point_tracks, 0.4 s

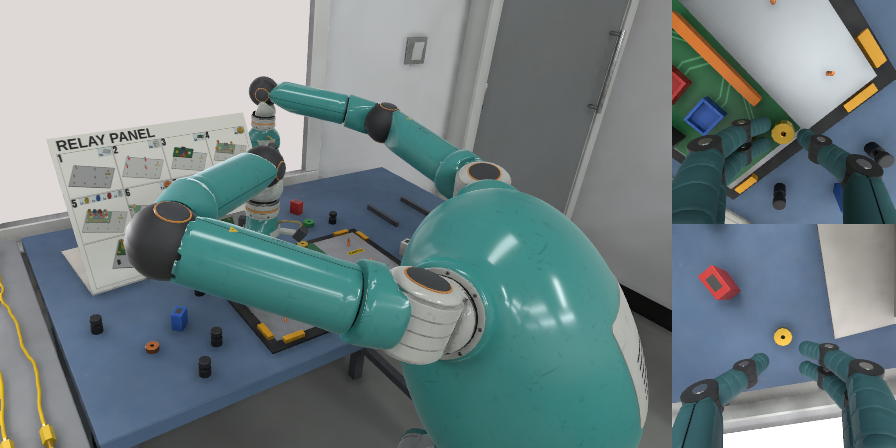R -193 -110 1398, -9 89 45, -88 14 -45, 30, tips 0 -24 145, 12 23 146, -12 23 147. L -143 110 1012, -9 88 46, -17 44 -88, 26, tips 0 22 146, 12 -21 147, -12 -21 146. Base. Camera 623, 8 -89 -46
0: (261.9, 136.5, 1.344)
1: (269.7, 179.7, 1.409)
2: (251.7, 181.8, 1.387)
3: (0.000, -0.024, 0.145)
4: (0.012, 0.023, 0.146)
5: (-0.012, 0.023, 0.147)
10: (260.9, 225.3, 0.956)
11: (255.7, 288.0, 0.992)
12: (263.0, 274.8, 1.032)
13: (0.000, 0.022, 0.146)
14: (0.012, -0.021, 0.147)
15: (-0.012, -0.021, 0.146)
base: (0.000, 0.000, 0.000)

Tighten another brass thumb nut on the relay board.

0: (261.9, 136.9, 1.344)
1: (269.7, 180.1, 1.410)
2: (251.7, 182.2, 1.387)
4: (0.012, 0.022, 0.146)
10: (261.8, 225.5, 0.958)
11: (267.0, 287.4, 0.998)
12: (253.7, 275.7, 1.028)
13: (0.000, 0.022, 0.145)
14: (0.012, -0.021, 0.146)
